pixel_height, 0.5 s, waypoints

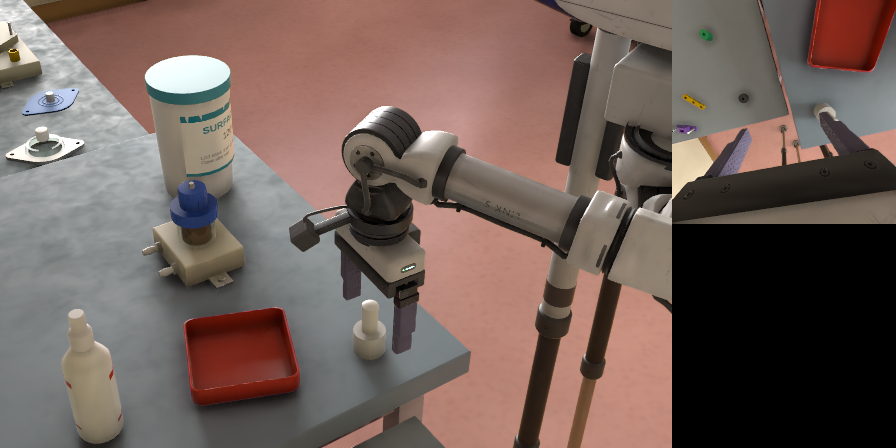R 46 691 781, 0 100 0, -51 0 86, 95. Camera 845, 0 59 81, 100 0 0

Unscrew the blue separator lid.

R270233152501549500500
